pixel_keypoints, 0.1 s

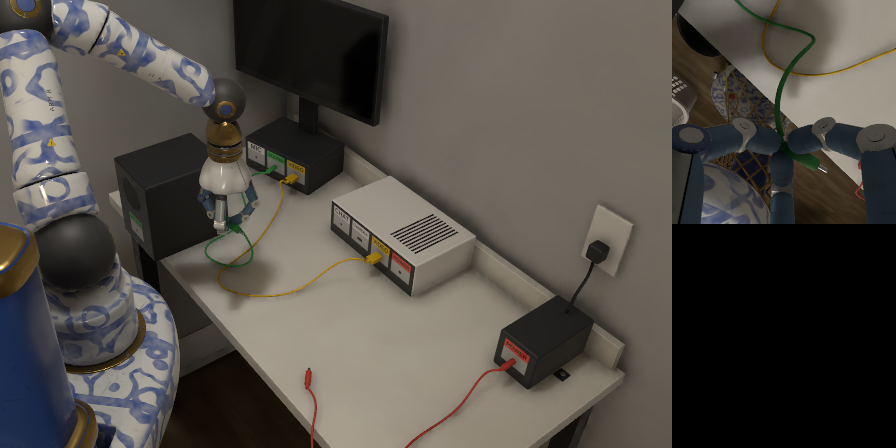R -200 4 1340, -6 82 57, 82 36 -43, 8, tips 0 -12 132, 11 6 132, -11 4 132. Base. Camera 1000, 4 -79 -61

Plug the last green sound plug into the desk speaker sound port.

R360388502360471501370474506t500504497i493496495m508497495 B500500500
